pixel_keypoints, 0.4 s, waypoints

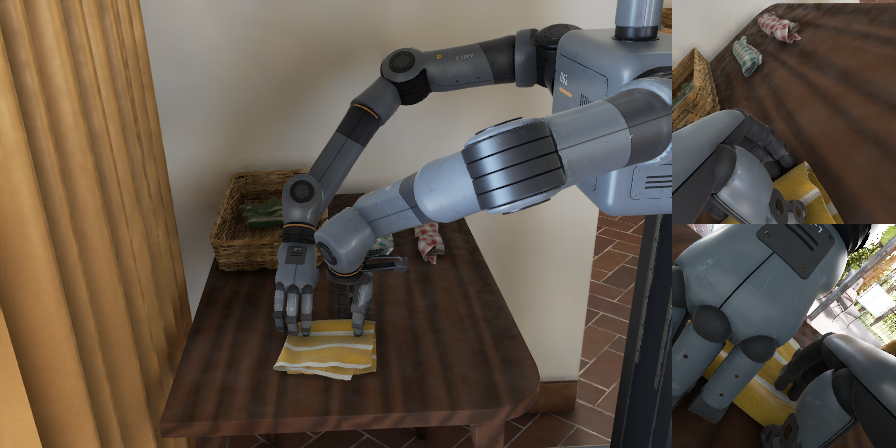R -58 171 1192, -2 94 34, -11 33 -94, 36, tips 17 20 123, 26 73 124, 6 73 124, -15 73 121. L 41 169 1186, 2 94 35, -9 35 -93, 35, tips 16 -21 124, 26 -72 125, 6 -73 125, -15 -73 121. Base. Camera 648, -4 -92 -40

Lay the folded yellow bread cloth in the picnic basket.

R467552502469635500465656504t500502500i500498500m500498500r500497500 L522552500521656502523636498t501497500i500502500m500503500r500502500
